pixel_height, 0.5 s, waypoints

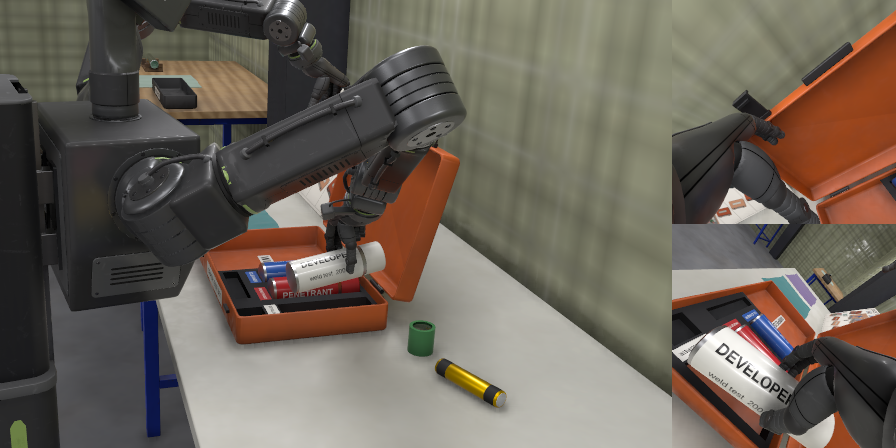R 36 482 1240, 5 100 8, -38 -5 92, 45, tips 13 11 105, 20 68 105, 5 69 105, -8 36 47, -18 35 43. L 6 302 1525, 0 100 0, -89 0 -45, 81, tips 13 11 103, 20 -89 104, 5 -90 105, -8 -33 56, -18 -32 50. Base. Camera 607, 2 32 95, 100 -5 0

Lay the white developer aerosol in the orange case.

R335265104492509503485t502531492i499484497m500484496r500500500l501499501 L330116305500500500500t500500500i500500500m500500500r500500500l500500500 B500500500
